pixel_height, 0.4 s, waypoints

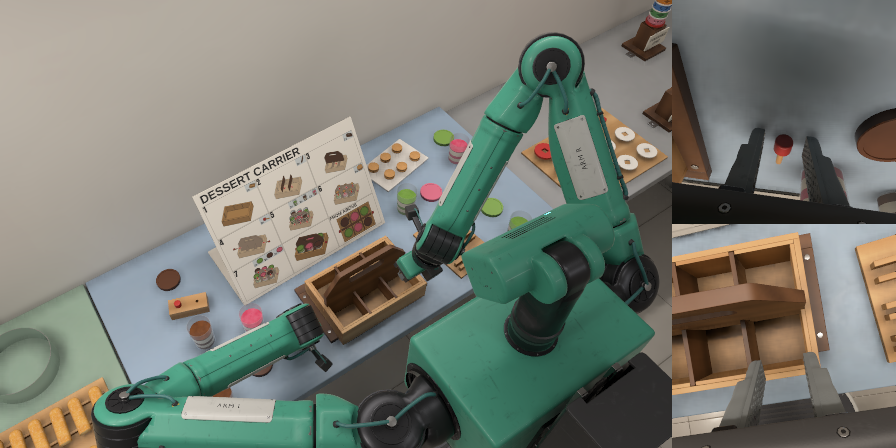R 132 1157 728, -18 94 29, 84 -1 55, 35. L -151 1263 628, -24 90 37, -84 0 -54, 34. Base. Camera 1280, -2 80 60, 100 3 0

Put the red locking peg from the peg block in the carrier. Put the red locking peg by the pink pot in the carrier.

R414275129500500500500 L285329038500500500500 B500500500
